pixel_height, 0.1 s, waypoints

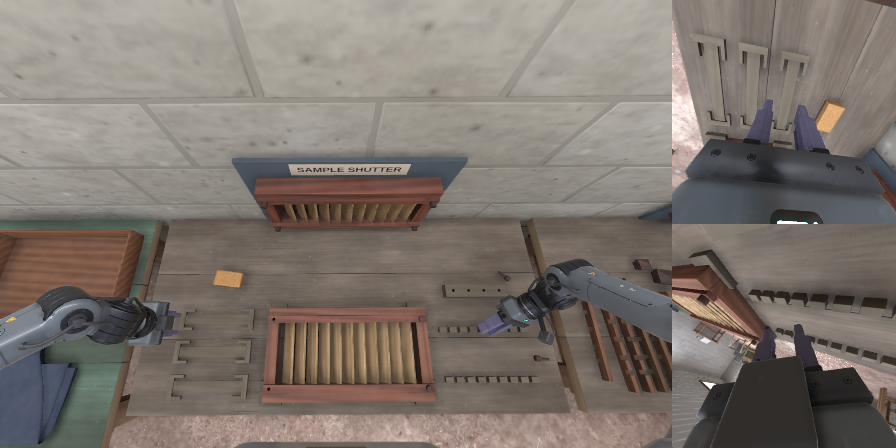R 446 861 3, -54 74 -41, 84 53 -15, 29. L -435 771 16, -2 100 0, 0 0 100, 32. Base. Head 0 69. Camera 942, 0 93 36, 100 0 0

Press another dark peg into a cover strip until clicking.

R493318080521485495500 L171323172500499499500 B500500500 E502500
